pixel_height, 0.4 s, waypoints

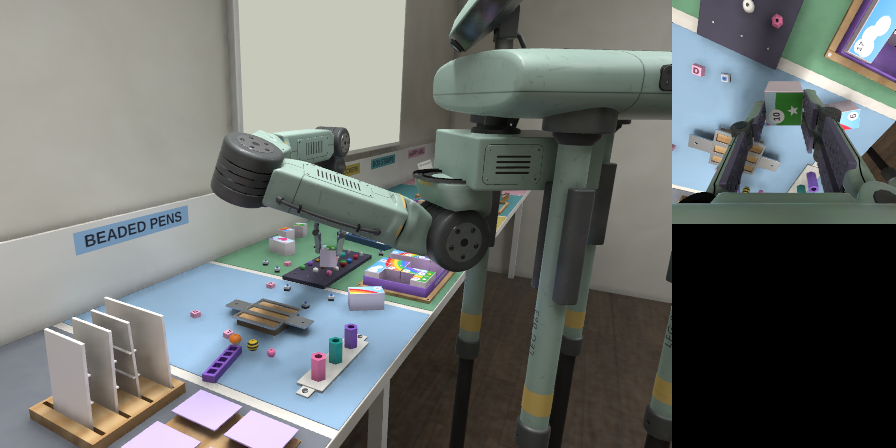R -13 335 1042, -1 100 0, 99 1 -11, 38. Base. Camera 460, 0 26 97, 100 -1 0

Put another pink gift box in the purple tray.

R386240125501522499497 B500500500
